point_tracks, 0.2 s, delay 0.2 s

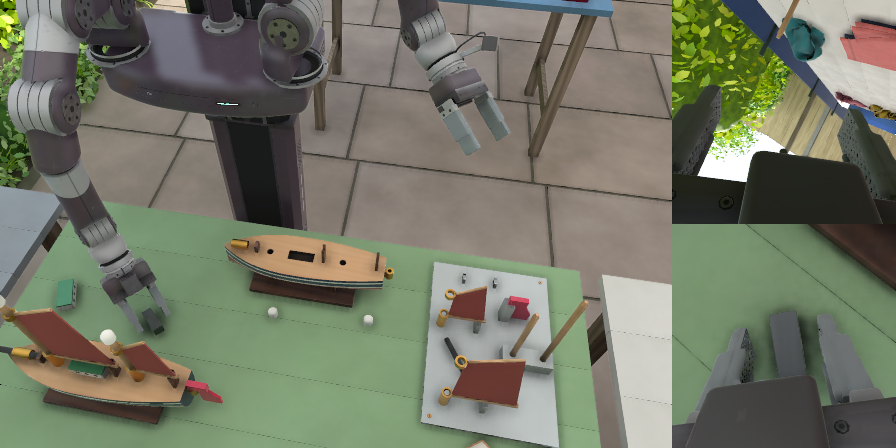R -396 200 1118, 37 86 35, -78 50 -38, 52. L 261 -149 906, 48 87 -5, 69 -34 64, 94. Base. Camera 1028, 0 -61 -79
0: (121.5, 270.0, 1.076)
1: (165.5, 307.0, 1.131)
2: (134.9, 325.8, 1.104)
10: (450.8, 78.2, 0.912)
11: (500.8, 130.0, 0.942)
12: (467.8, 145.7, 0.869)
base: (0.000, 0.000, 0.000)

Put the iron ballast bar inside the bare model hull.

0: (121.4, 270.2, 1.074)
1: (154.6, 313.8, 1.121)
2: (146.1, 319.1, 1.113)
10: (450.6, 78.2, 0.912)
11: (500.7, 130.0, 0.942)
12: (467.6, 145.7, 0.869)
